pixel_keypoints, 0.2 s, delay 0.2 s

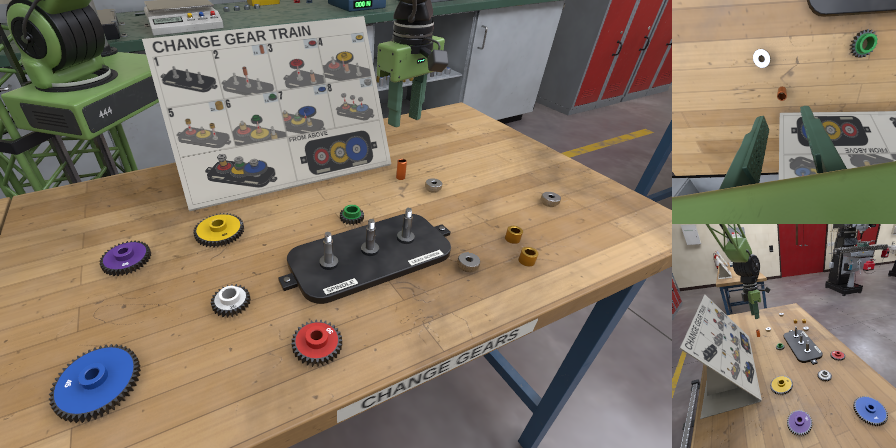R 127 -191 744, 1 79 61, -80 37 -47, 42. Base. Camera 1279, -2 -79 -61

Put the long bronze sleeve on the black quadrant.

R571288546580376535553387548 B500500500
